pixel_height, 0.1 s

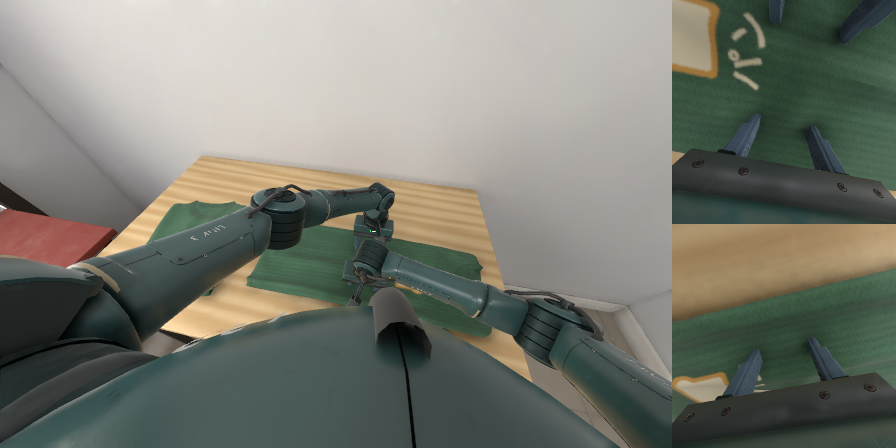R 79 604 283, 3 98 19, -98 -1 21, 64. L 106 605 404, -3 99 -10, -98 -1 20, 64. Base. Head 12 50. Camera 623, 0 77 64, 100 0 0

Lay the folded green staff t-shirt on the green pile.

R362283018 L368248016500500500501 E499499
